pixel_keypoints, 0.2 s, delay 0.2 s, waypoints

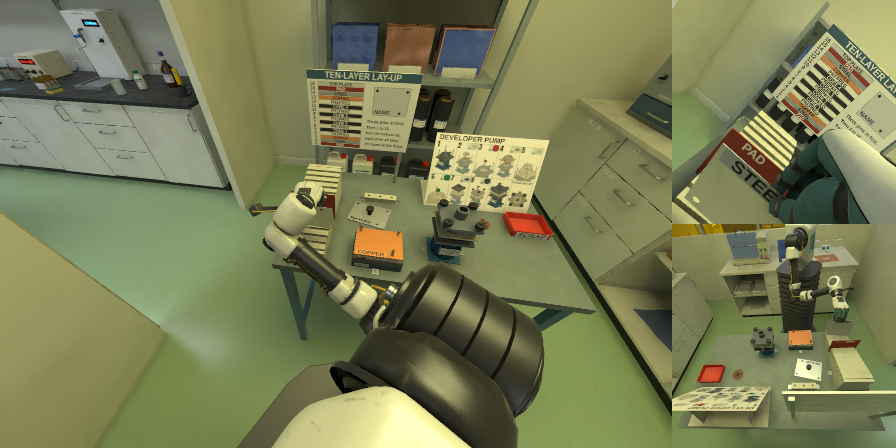R -89 -56 738, 6 34 94, 3 -94 34, 0, tips 15 42 124, 20 54 125, 3 51 124, -12 50 121, -28 51 109. Base. Head -52 46. Camera 706, 0 -69 -72

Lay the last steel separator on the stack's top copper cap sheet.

R470463430478479454478464447t505536479i498479490m502492496r500497499 B500500500
